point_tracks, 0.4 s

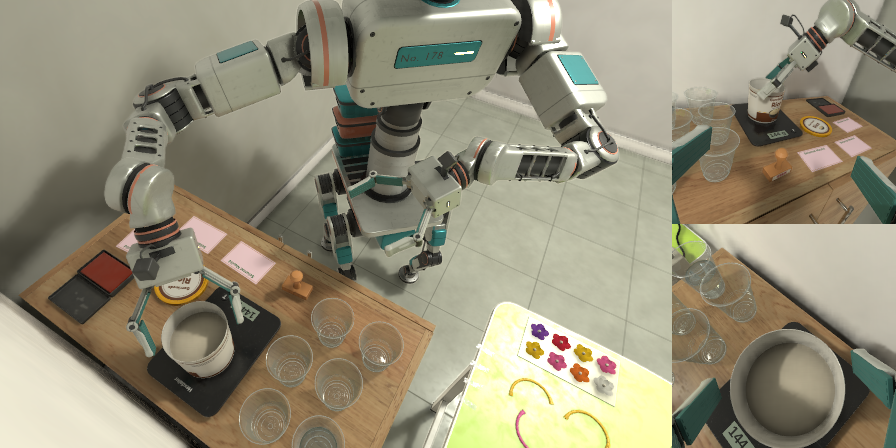R -240 191 647, 20 93 31, -91 29 -28, 136. L 57 -5 720, -89 45 -6, -40 -72 56, 144. Camera 752, 4 -62 -78
0: (172.4, 272.1, 0.609)
1: (240.6, 317.3, 0.668)
2: (148.2, 351.4, 0.625)
10: (419.6, 192.3, 0.727)
11: (346.9, 191.5, 0.766)
12: (385.3, 253.0, 0.674)

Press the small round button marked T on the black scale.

0: (171.1, 251.5, 0.604)
1: (234.0, 300.3, 0.664)
2: (151.8, 328.3, 0.627)
10: (419.7, 192.3, 0.727)
11: (346.9, 191.5, 0.766)
12: (385.4, 253.1, 0.675)
